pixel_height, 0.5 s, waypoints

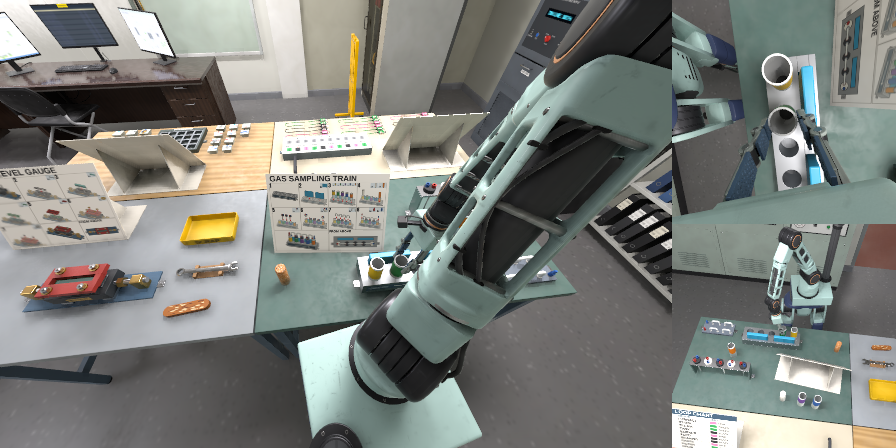R 209 617 339, -22 97 -7, -27 1 96, 45. Base. Head -16 52. Camera 754, 0 79 62, 100 0 0

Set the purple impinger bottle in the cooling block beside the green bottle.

R403258147500500500512 B500500500 E500500
